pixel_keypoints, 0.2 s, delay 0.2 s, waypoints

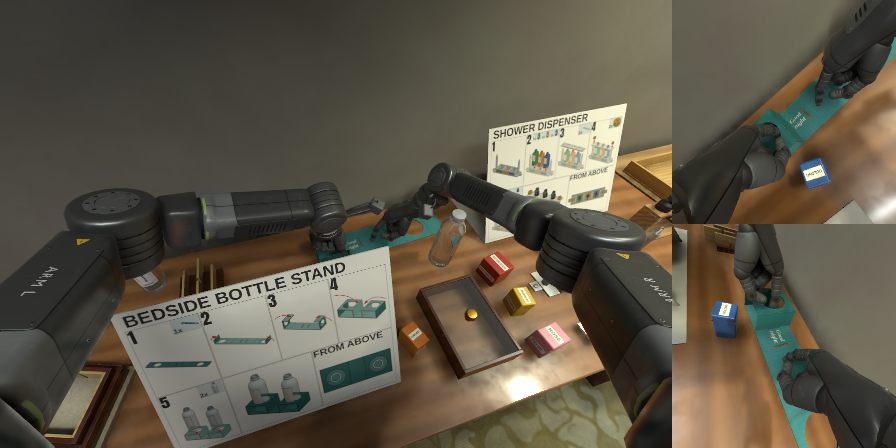R 161 49 810, 6 82 57, -86 -24 44, 0, tips 33 78 94, 29 110 122, 5 40 64, -10 38 59, -22 38 54. L 3 87 732, 13 86 49, 15 47 -87, 0, tips 33 -78 94, 29 -111 121, 5 -40 64, -10 -38 59, -22 -37 55. Base. Camera 671, 0 -65 -76

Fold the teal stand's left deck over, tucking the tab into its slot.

R560472510563531506556528507t500501500i495499499m500500501r500500500l500499500 L493487504500556504499549503t500500500i499504501m500500500r500500500l500500501 B500500500
